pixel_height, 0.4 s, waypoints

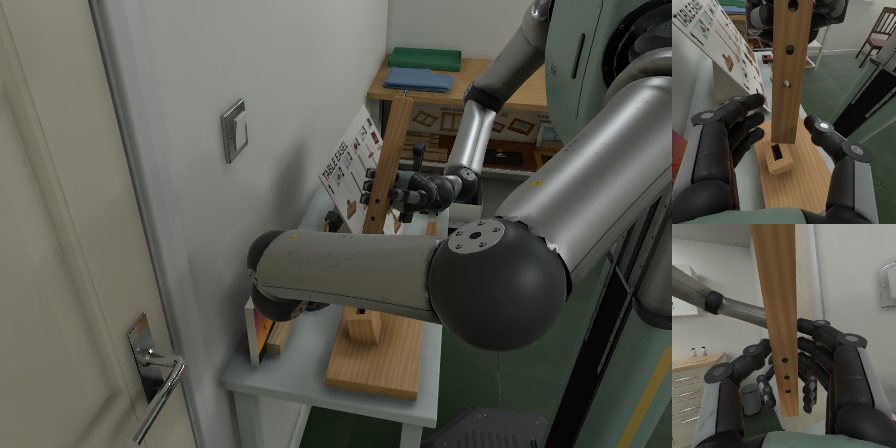R 83 419 752, -53 -44 -73, -82 5 57, 24, tips 0 -21 144, 23 21 146, 0 21 146, -23 21 146. L 47 519 690, 50 37 78, 85 -2 -53, 46, tips 0 33 145, 23 -31 147, 0 -31 147, -23 -31 147. Base. Camera 727, 0 54 84, 100 0 0

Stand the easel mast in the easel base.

R385191309500500500485t500519493i500490497m500490497r500490497 L363260208501499500501t500500500i500500500m500500500r500499500 B463567485
